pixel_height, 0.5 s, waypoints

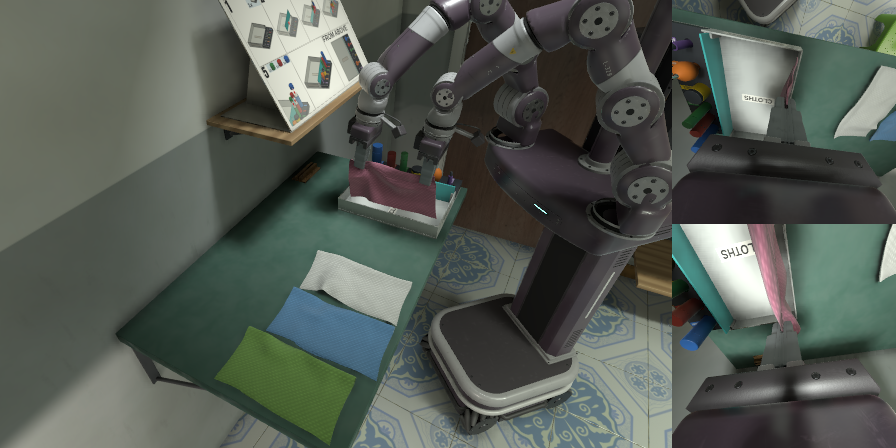R 58 541 912, -13 99 7, -46 0 -89, 2. L 217 540 828, -7 100 5, -47 1 -88, 3. Base. Camera 704, -1 64 77, 100 1 0

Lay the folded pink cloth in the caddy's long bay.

R366181069497500501498 L428197070496500502497 B500500500
